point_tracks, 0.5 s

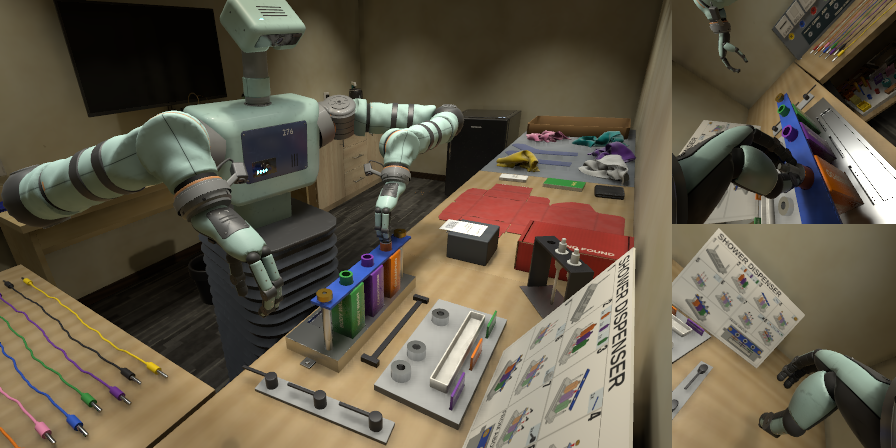R -98 88 471, 7 91 40, 71 24 -67, 42, tips 13 12 104, 20 67 105, 5 67 105. L 111 24 861, 8 93 35, 35 -36 86, 6, tips 13 -30 104, 20 -49 105, 5 -48 106. Base. Camera 544, -6 -92 -40
0: (236.5, 202.7, 0.423)
1: (239.8, 286.3, 0.492)
2: (269.1, 305.0, 0.450)
3: (0.013, 0.012, 0.104)
4: (0.020, 0.067, 0.105)
5: (0.005, 0.067, 0.105)
10: (383.1, 181.2, 0.819)
11: (386.5, 231.5, 0.873)
12: (383.7, 236.0, 0.850)
13: (0.013, -0.030, 0.104)
14: (0.020, -0.049, 0.105)
15: (0.005, -0.048, 0.106)
base: (0.000, 0.000, 0.000)

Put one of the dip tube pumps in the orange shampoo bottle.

0: (236.6, 202.8, 0.423)
1: (239.9, 286.5, 0.492)
2: (269.1, 305.1, 0.450)
3: (0.013, 0.011, 0.104)
10: (383.1, 181.0, 0.819)
11: (386.8, 231.1, 0.874)
12: (383.6, 236.2, 0.849)
13: (0.013, -0.029, 0.105)
14: (0.020, -0.051, 0.105)
15: (0.005, -0.049, 0.106)
